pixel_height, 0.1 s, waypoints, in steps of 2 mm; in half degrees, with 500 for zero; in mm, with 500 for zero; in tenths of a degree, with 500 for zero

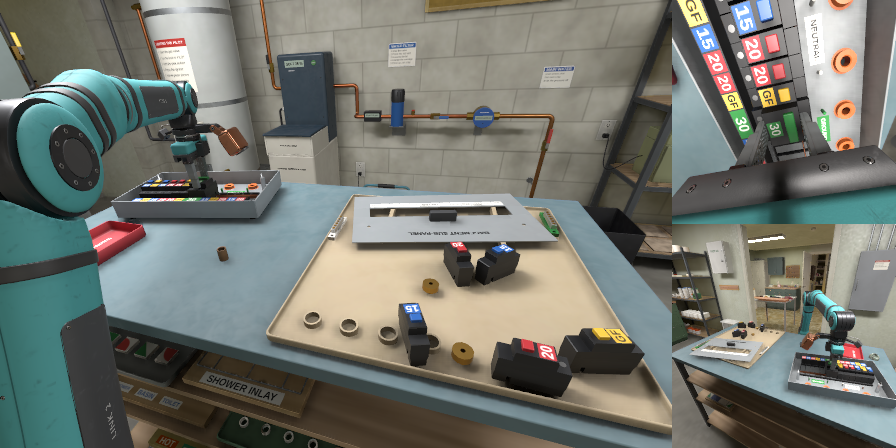R -417 304 847, 0 100 0, 11 0 99, 44. Base. Camera 1268, -3 49 87, 100 6 0

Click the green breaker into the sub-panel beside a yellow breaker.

R201187471500500500490 B500501500
